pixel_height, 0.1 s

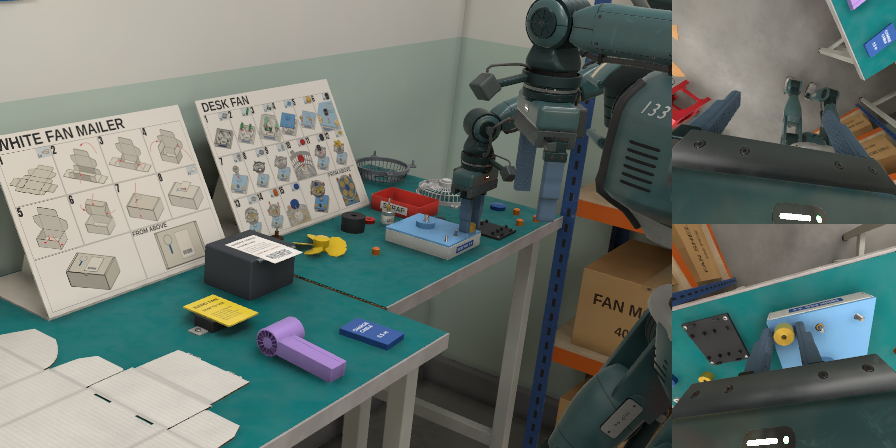R 325 632 1884, 1 100 1, -60 1 -80, 31. L 267 334 1126, 0 100 0, -4 0 100, 110. Base. Camera 679, 3 33 94, 100 -8 0

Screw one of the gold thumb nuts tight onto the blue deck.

R469223047500444500500 L533194345 B500500500
